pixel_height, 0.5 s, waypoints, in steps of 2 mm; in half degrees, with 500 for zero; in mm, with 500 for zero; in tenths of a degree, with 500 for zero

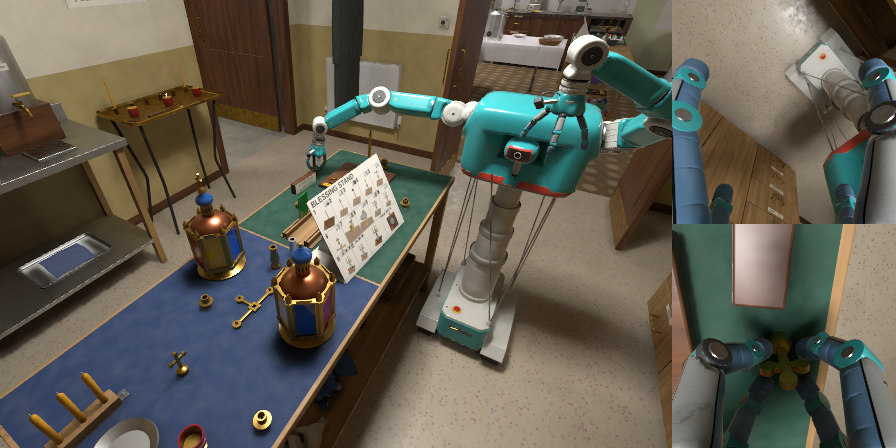R -105 797 1529, -14 99 4, -29 -8 95, 28, tips 0 -21 123, 21 0 123, 0 21 124, -20 0 123. L 581 381 881, 0 100 0, -86 0 51, 126, tips 0 73 123, 73 0 123, 0 -73 123, -73 0 123. Base. Camera 1645, 0 60 80, 100 1 0

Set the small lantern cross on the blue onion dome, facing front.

R315166424500500500481t500510500i491500500m500489500r509500500 L552139632 B500500500
